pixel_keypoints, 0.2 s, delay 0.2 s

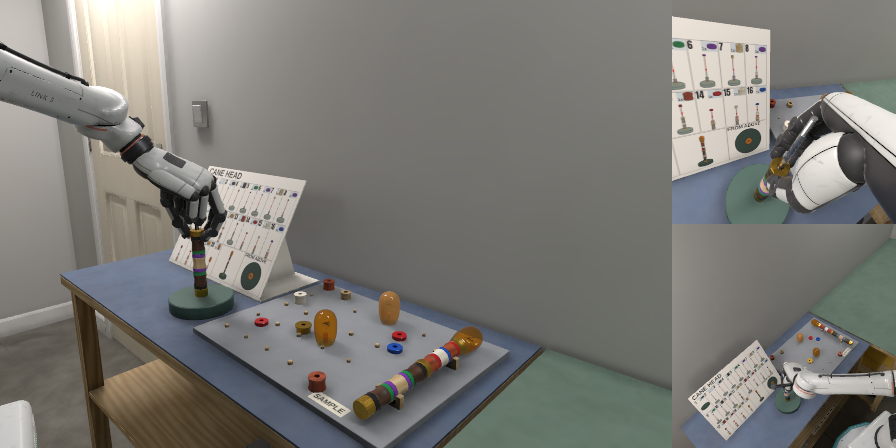R -299 12 1002, -1 88 48, 100 0 2, 21, tips 22 46 176, 34 87 178, 9 88 179, -15 60 80, -31 59 72. Base. Camera 429, 0 -97 -24

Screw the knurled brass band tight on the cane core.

R344429509357506508364508493t500513496i498492498m499492496r500500500l501500500 B500500500
